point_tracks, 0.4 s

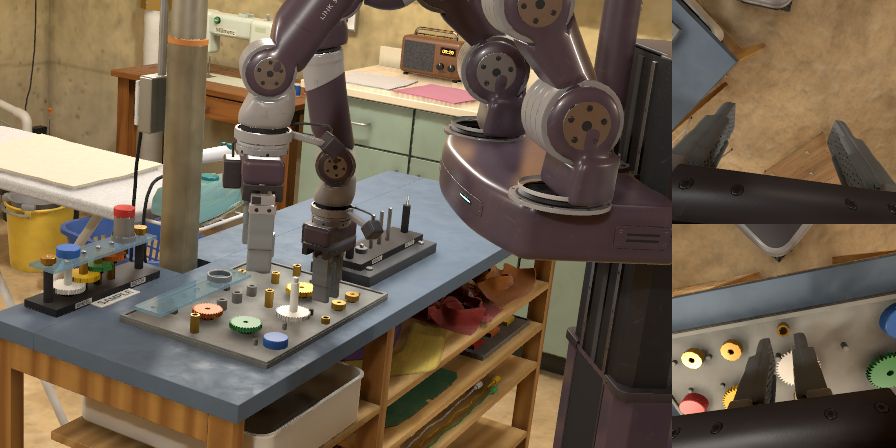R -17 113 1869, -7 96 29, -50 21 -84, 21. L -99 29 1390, -8 95 29, 13 30 -95, 94. Base. Camera 712, 8 -95 -29
0: (330.1, 222.3, 1.835)
1: (331.1, 287.7, 1.887)
2: (318.4, 294.2, 1.852)
10: (261.2, 152.5, 1.356)
11: (258.0, 261.6, 1.336)
12: (252.5, 232.5, 1.444)
base: (0.000, 0.000, 0.000)

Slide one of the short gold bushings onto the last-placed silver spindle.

0: (328.8, 242.6, 1.845)
1: (329.7, 307.2, 1.897)
2: (317.1, 314.0, 1.862)
10: (260.7, 152.5, 1.356)
11: (257.7, 261.6, 1.337)
12: (252.2, 232.5, 1.444)
